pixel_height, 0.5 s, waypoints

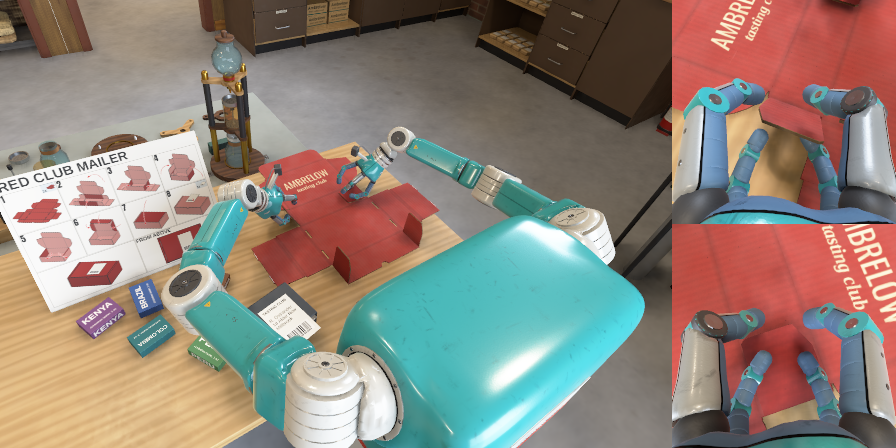R 97 829 964, -66 73 -18, 30 48 83, 43, tips 0 -30 123, 30 0 123, 0 27 123, -25 0 122. L -81 796 841, 42 68 61, 86 -52 -1, 46, tips 0 30 123, 30 0 123, 0 -30 123, -30 0 123. Base. Camera 861, 5 71 70, 100 -8 0

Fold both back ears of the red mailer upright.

R346190021500500500509t500500500i501500500m500509502r479500504 L303195072499502500501t500501500i500500500m500500500r501500499 B499500500
